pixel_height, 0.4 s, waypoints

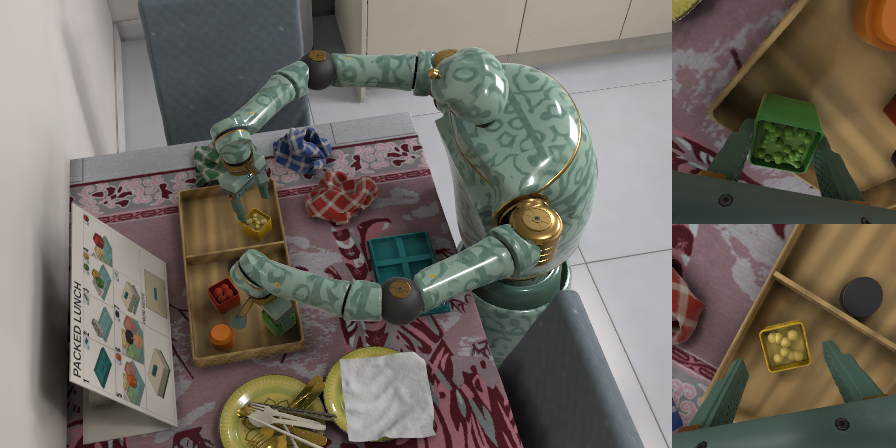R -213 1525 1244, 15 98 -11, -59 -1 -81, 73. L -147 1567 970, 15 98 14, -67 0 75, 54. Base. Camera 1629, -1 79 61, 100 1 0

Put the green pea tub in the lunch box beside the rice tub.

R253207093 L286301096500505500495 B500500500
